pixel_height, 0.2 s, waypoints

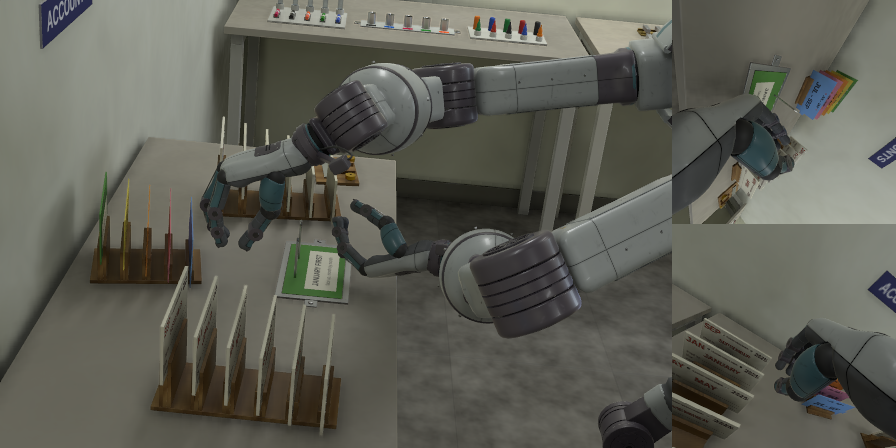R -94 700 1433, -20 98 0, -98 -20 4, 15, tips 21 40 154, 34 75 155, 9 76 155. L 92 789 1720, -64 -47 61, 60 -80 1, 22, tips 21 -37 153, 30 -79 154, 6 -79 154. Base. Camera 907, 4 42 91, 100 -8 0

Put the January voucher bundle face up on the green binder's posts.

R221252205500501501499t500500500i500500500m500500500 L350216117497501502501t500500500i500500500m500500500 B500500500
